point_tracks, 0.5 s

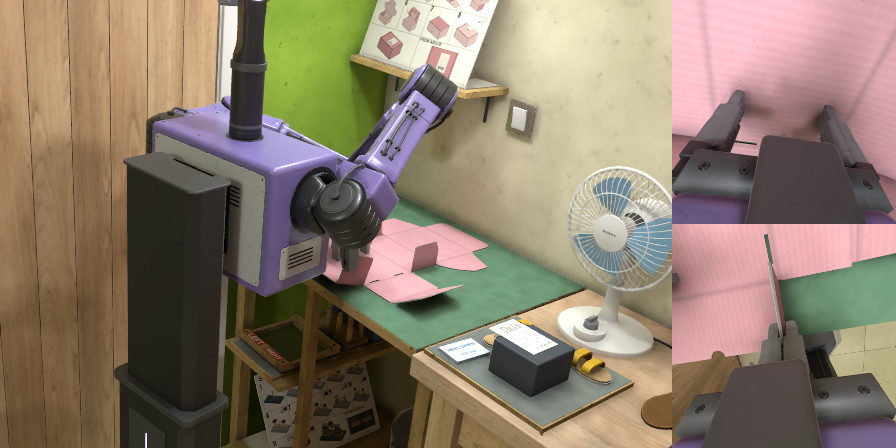R 32 93 1850, 5 87 49, 62 36 -70, 6. L 39 72 2052, -10 92 39, -78 17 -60, 85. Base. Camera 864, 10 -92 -38
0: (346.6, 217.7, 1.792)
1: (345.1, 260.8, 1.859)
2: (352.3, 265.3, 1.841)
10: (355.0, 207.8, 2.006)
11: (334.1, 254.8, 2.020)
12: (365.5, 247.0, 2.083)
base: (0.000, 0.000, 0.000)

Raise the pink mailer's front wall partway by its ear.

0: (381.8, 200.2, 1.844)
1: (369.6, 246.1, 1.892)
2: (376.1, 249.8, 1.876)
10: (354.3, 212.3, 2.009)
11: (333.4, 259.3, 2.024)
12: (364.7, 251.3, 2.087)
base: (0.000, 0.000, -0.001)
